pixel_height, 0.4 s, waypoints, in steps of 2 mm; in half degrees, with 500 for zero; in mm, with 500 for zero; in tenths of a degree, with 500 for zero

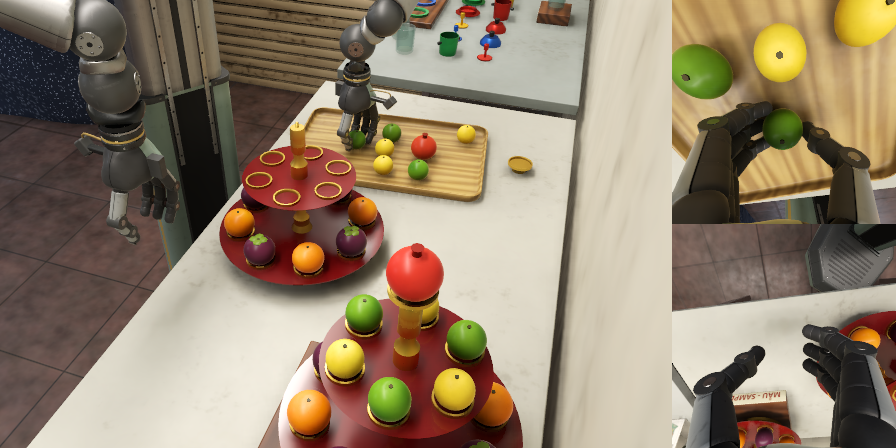R -297 600 745, 0 100 1, 37 0 93, 44, tips 0 -31 145, 23 29 146, 0 30 146, -23 29 146. L 44 756 1247, 0 100 -1, -56 -1 -83, 38, tips 0 27 145, 23 -22 146, 0 -28 147, -23 -21 145. Base. Camera 1585, 0 63 78, 100 0 0

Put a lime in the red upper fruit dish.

R144221492500500500501t500500500i500500500m500500500r500500500 L355128429500500500485t500494499i500500500m500508498r500500500 B500500500
